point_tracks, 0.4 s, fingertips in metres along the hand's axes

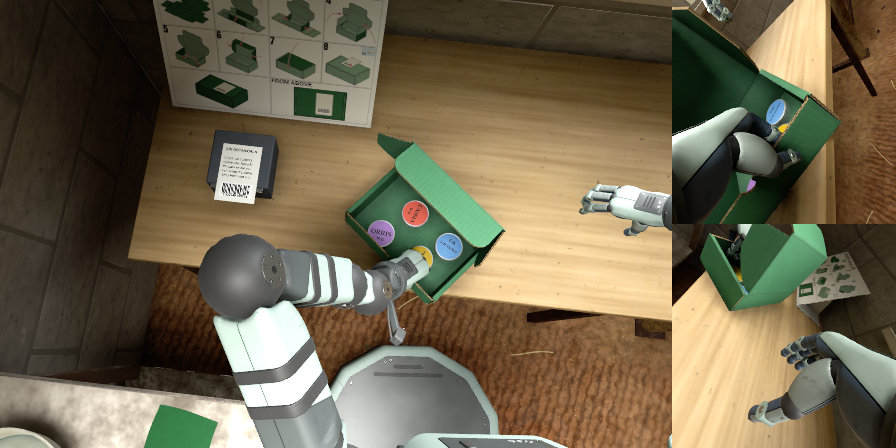R 471 -7 917, -1 22 98, -86 -50 10, 70, tips 13 -2 104, 18 80 105, 3 80 105, -11 81 102. L 135 101 1000, -2 22 97, -82 56 -14, 0, tips 14 -34 104, 17 -43 106, 1 -42 105, -11 -41 102. Base. Camera 1040, 1 -22 -97
0: (646.4, 201.0, 0.800)
1: (629.9, 231.7, 0.912)
2: (582.6, 206.0, 0.922)
3 thumb: (0.013, -0.002, 0.104)
4 index: (0.018, 0.080, 0.105)
5 middle: (0.003, 0.080, 0.105)
6 ring: (-0.011, 0.081, 0.102)
10: (416.7, 267.4, 0.883)
11: (402.0, 279.3, 0.998)
12: (410.4, 273.2, 1.001)
13 thumb: (0.014, -0.034, 0.104)
14 index: (0.017, -0.043, 0.106)
15 middle: (0.001, -0.042, 0.105)
16 ring: (-0.011, -0.041, 0.102)
base: (0.000, 0.000, 0.000)

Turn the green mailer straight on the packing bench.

0: (646.6, 201.1, 0.800)
1: (630.1, 231.8, 0.912)
2: (582.7, 206.0, 0.922)
4 index: (0.017, 0.081, 0.105)
5 middle: (0.003, 0.081, 0.105)
6 ring: (-0.011, 0.080, 0.102)
10: (439.1, 264.5, 0.885)
11: (422.5, 277.7, 1.000)
12: (429.4, 270.0, 1.004)
13 thumb: (0.019, -0.072, 0.077)
14 index: (0.015, -0.018, 0.091)
15 middle: (0.005, -0.031, 0.099)
16 ring: (-0.010, -0.037, 0.100)
